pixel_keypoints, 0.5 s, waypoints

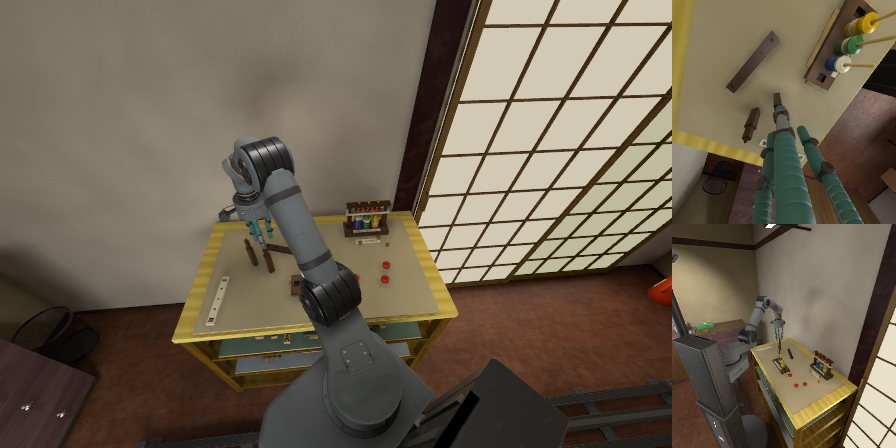R -262 55 880, 1 71 70, 96 19 -20, 43. Base. Camera 867, 0 -71 -70

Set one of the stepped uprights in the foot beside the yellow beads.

R418488513418521512434527511 B500500500
